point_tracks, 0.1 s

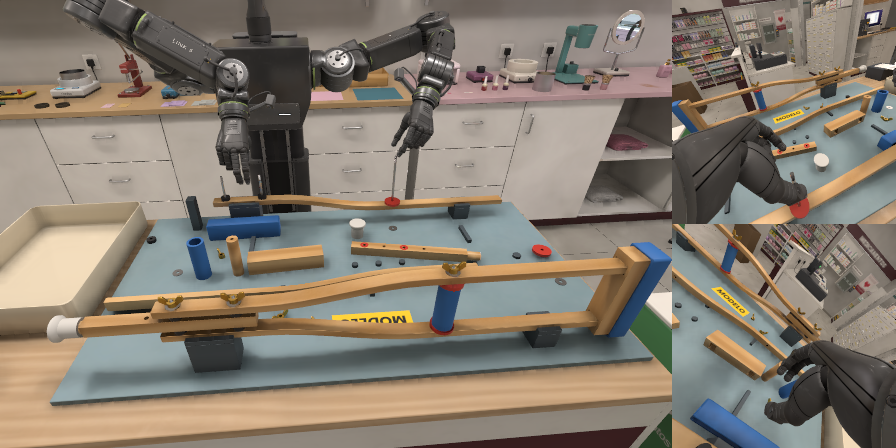R -197 -108 810, 2 83 55, 7 55 -83, 36, tips 13 15 104, 20 64 105, 6 63 105, -9 34 55, -18 33 50. L 146 -181 879, -49 74 45, -7 -55 83, 32, tips 13 -8 105, 13 -69 105, 5 -37 62, -8 -34 55, -18 -33 50. Base. Camera 551, -1 -83 -55
0: (234.9, 118.9, 0.744)
1: (246.0, 167.9, 0.834)
2: (242.6, 179.1, 0.787)
3: (0.013, 0.015, 0.104)
4: (0.020, 0.064, 0.105)
5: (0.006, 0.063, 0.105)
6: (-0.009, 0.034, 0.055)
7: (-0.018, 0.033, 0.050)
10: (427.5, 101.1, 0.825)
11: (394.6, 142.3, 0.901)
12: (399.3, 150.7, 0.858)
13: (0.013, -0.008, 0.105)
14: (0.013, -0.069, 0.105)
15: (0.005, -0.037, 0.062)
16: (-0.008, -0.034, 0.055)
17: (-0.018, -0.033, 0.050)
base: (0.000, 0.000, 0.000)

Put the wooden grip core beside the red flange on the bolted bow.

0: (223.2, 137.0, 0.697)
1: (236.0, 186.9, 0.786)
2: (231.8, 200.0, 0.740)
10: (427.6, 101.2, 0.825)
11: (394.7, 142.4, 0.901)
12: (399.4, 150.9, 0.858)
16: (-0.008, -0.034, 0.056)
